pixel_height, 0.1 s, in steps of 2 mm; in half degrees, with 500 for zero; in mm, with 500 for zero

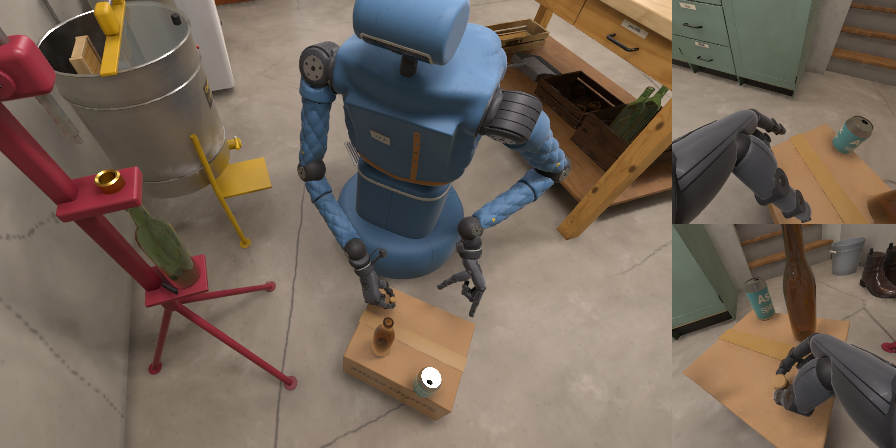R 179 1105 485, 72 69 -3, -24 21 -95, 4, tips 14 33 123, 25 63 124, 6 44 68, -13 40 60. L 363 993 437, -51 77 -39, -76 -19 62, 70, tips 17 13 122, 29 -104 124, 6 -44 75, -13 -40 66. Camera 1353, -1 81 59, 100 1 0

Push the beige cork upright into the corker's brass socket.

R388294143500502500496t505523492i498477490m500500498r500501498 L456298180500500500501t500500501i500498500m500500499r500500500
